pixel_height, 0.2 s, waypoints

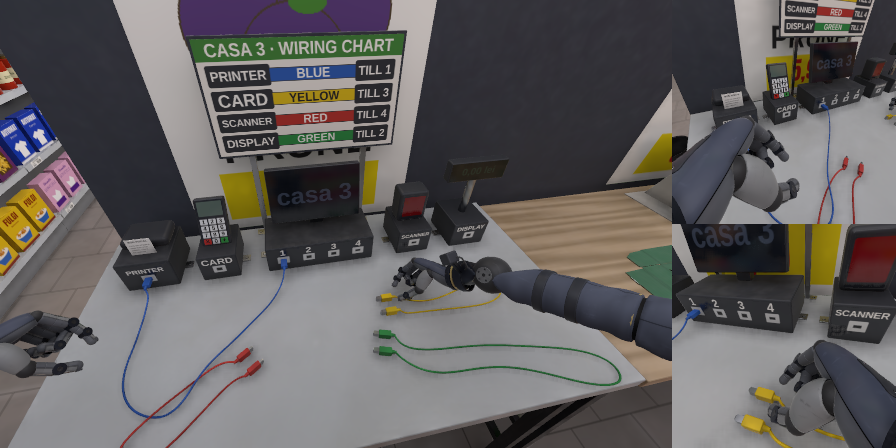R 158 594 457, -64 76 -14, -18 4 98, 15, tips 15 25 125, 15 68 125, 6 44 74, -10 40 66, -21 39 60. L -406 453 227, 64 76 11, 4 11 -99, 13, tips 14 -27 124, 15 -67 125, 7 -44 74, -10 -40 66, -21 -39 59. Base. Head -12 40. Camera 631, 0 64 77, 100 0 0

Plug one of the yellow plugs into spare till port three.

R392293020500499501501t500499500i500500500m500500500r500500500l500500500 L080351178500500500501t500500500i500500500m499500500r500500500l500500500
